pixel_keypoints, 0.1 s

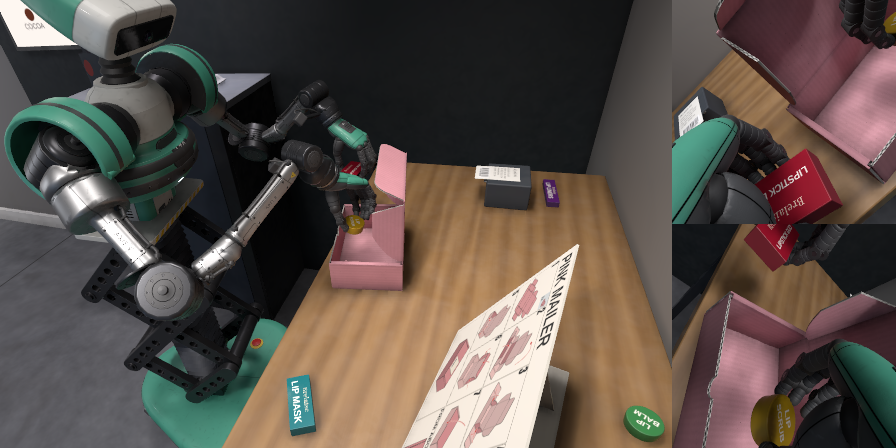R 35 -10 933, 27 87 42, 56 -49 67, 40, tips 14 19 124, 21 73 125, 4 74 126, -12 67 122, -27 70 109. L 46 -138 1102, 9 82 56, -87 -21 45, 45, tips 15 -14 124, 21 -74 126, 4 -75 125, -13 -74 122, -27 -90 109. Base. Camera 649, -9 -82 -57

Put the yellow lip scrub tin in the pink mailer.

R508415535517493542526478531t502517496i500490498m500493498r500501500l500500500 L513357500507419497525423503t501482497i499511498m501506498r500502499l500500500 B500500500
